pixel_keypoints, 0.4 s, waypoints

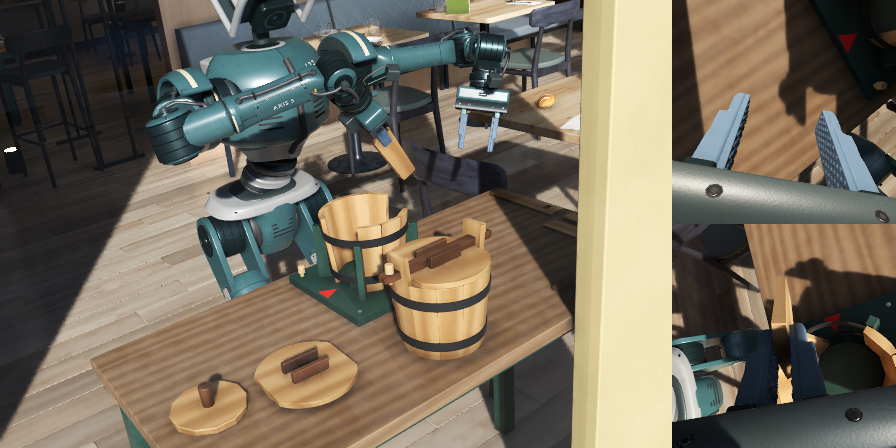R 91 -171 1450, 44 45 78, 53 57 -63, 11. L 305 -173 1601, -13 99 9, -97 -14 18, 52. Base. Camera 756, -11 -91 -41

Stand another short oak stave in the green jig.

R509305481526371474535371480 L675319497654401500686402512 B500500500
